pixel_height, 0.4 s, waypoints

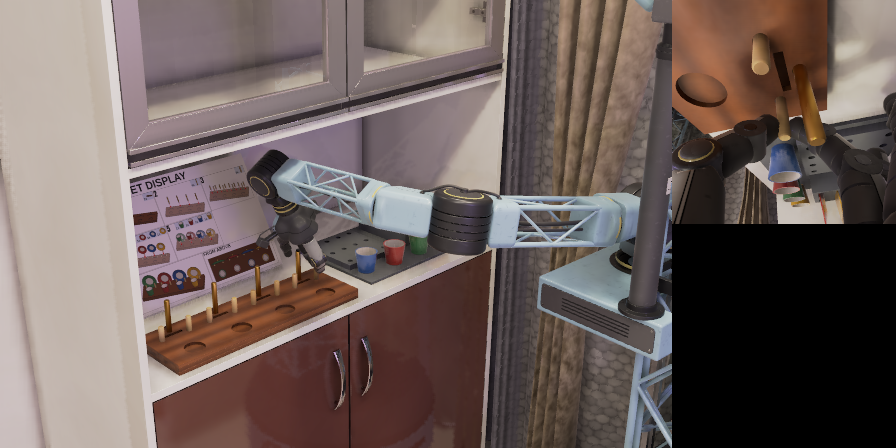R -61 902 1991, 32 90 29, -47 -11 87, 5, tips 0 -15 175, 30 98 175, 0 13 178, -30 97 176. Camera 970, 0 37 93, 100 1 0

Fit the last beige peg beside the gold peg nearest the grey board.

R314265056500500500495t500520490i500500500m500468483r500500500
